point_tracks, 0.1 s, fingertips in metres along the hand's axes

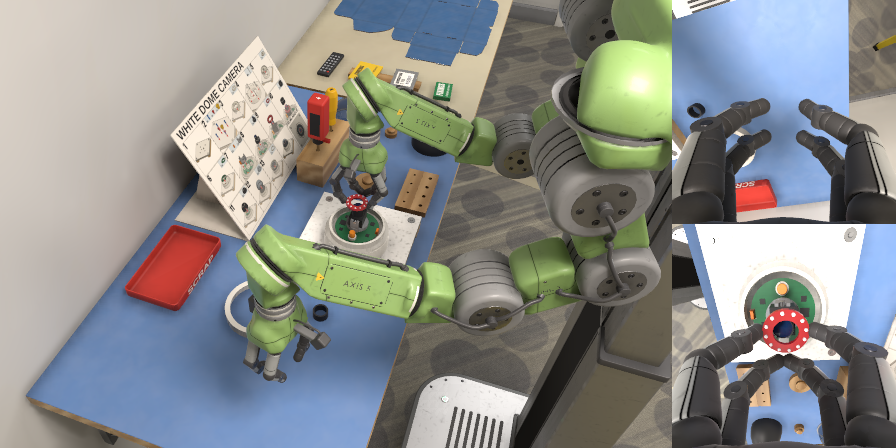R 52 -59 1283, -2 69 72, -94 -26 22, 40, tips 18 -26 146, 18 31 147, -18 5 147, -18 -6 147. L -90 220 993, -2 69 73, -56 60 -58, 27, tips 19 22 147, 18 -22 146, -18 -21 146, -18 22 147. Base. Camera 1042, 2 -69 -72
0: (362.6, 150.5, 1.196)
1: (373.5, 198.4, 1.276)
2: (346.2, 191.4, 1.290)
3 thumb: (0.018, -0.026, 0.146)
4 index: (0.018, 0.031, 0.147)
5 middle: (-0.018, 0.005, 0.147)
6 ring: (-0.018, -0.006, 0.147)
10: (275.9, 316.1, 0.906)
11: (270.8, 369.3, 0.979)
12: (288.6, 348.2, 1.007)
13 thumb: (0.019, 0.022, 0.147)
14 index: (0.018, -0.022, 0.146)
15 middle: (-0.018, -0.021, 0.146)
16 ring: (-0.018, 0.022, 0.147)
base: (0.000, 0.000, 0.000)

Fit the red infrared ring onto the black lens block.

0: (363.1, 150.6, 1.197)
1: (370.6, 197.6, 1.279)
2: (350.0, 192.3, 1.289)
3 thumb: (0.018, -0.020, 0.145)
4 index: (0.018, 0.020, 0.145)
5 middle: (-0.018, -0.006, 0.142)
6 ring: (-0.018, 0.005, 0.142)
10: (276.0, 315.9, 0.906)
11: (270.8, 369.3, 0.979)
12: (288.6, 348.1, 1.007)
13 thumb: (0.019, 0.023, 0.146)
16 ring: (-0.018, 0.021, 0.147)
